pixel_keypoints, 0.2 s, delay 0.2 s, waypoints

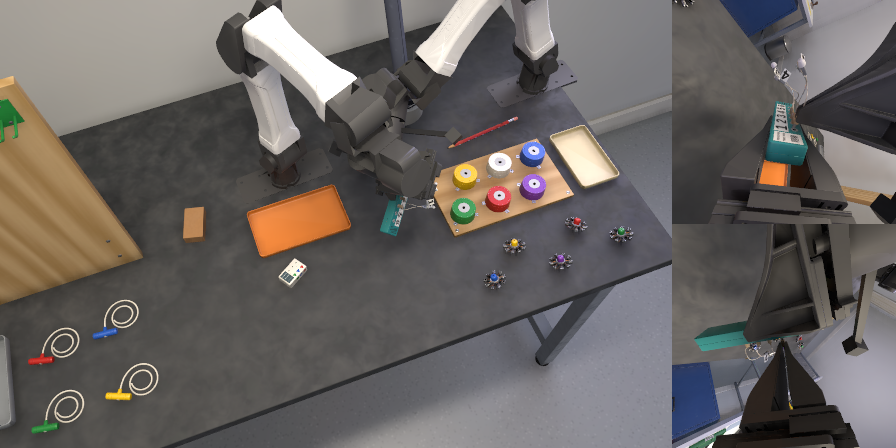R 129 -72 1064, 63 22 74, 28 -96 4, 4. L 112 -50 1094, -16 98 -13, -62 -21 -76, 29. Camera 1863, -6 -50 -87

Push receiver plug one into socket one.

R532408502571445502573430502 L570362499555453503567461496
